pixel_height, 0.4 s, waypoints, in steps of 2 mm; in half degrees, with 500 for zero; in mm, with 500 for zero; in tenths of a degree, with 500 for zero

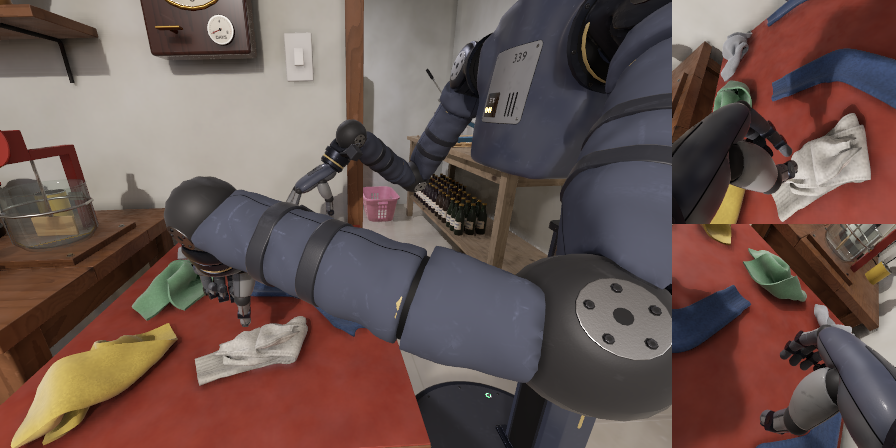R -66 252 717, 0 100 1, -98 0 -20, 66, tips 15 6 124, 21 87 125, 4 87 125, -12 88 121, -27 88 110. L -146 287 391, 0 100 0, 30 0 -95, 0, tips 15 -36 124, 16 -57 125, 7 -44 74, -10 -40 65, -21 -39 59. Base. Camera 1161, -1 35 94, 100 3 0

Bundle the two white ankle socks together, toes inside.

R311218454500500500501t500500500i500500500m500500500r500500500l499501500 L238315435500501500510t500509500i499492500m500500500r500500501l500500501
